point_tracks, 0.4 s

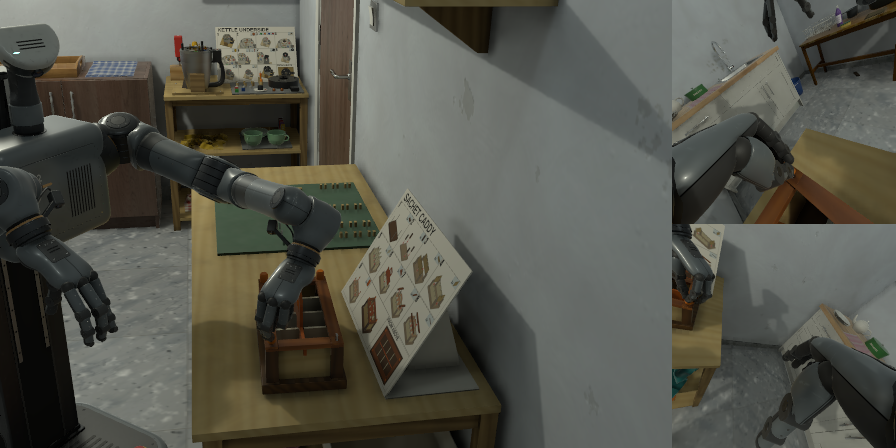R -400 145 1152, -2 91 40, 87 22 -44, 96, tips 17 -13 122, 29 106 123, 6 107 125, -18 107 121. L -124 195 1390, -19 90 38, 37 -30 88, 1, tips 17 -39 123, 24 -53 124, 6 -61 125, -13 -41 61. Base. Camera 879, 2 -91 -40
0: (67.4, 246.8, 1.104)
1: (50.7, 306.7, 1.178)
2: (104.3, 327.2, 1.127)
3: (0.017, -0.013, 0.122)
4: (0.029, 0.106, 0.123)
5: (0.006, 0.107, 0.125)
6: (-0.018, 0.107, 0.121)
10: (278.6, 270.7, 1.343)
11: (270.9, 324.8, 1.399)
12: (265.8, 329.6, 1.380)
13: (0.017, -0.039, 0.123)
14: (0.024, -0.053, 0.124)
15: (0.006, -0.061, 0.125)
16: (-0.013, -0.041, 0.061)
base: (0.000, 0.000, 0.000)

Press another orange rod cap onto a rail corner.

0: (67.8, 246.8, 1.104)
1: (51.1, 306.6, 1.179)
2: (104.7, 327.1, 1.127)
10: (279.4, 275.5, 1.348)
11: (271.4, 329.3, 1.403)
12: (266.6, 333.9, 1.385)
13: (0.017, -0.043, 0.122)
14: (0.024, -0.052, 0.124)
15: (0.006, -0.056, 0.124)
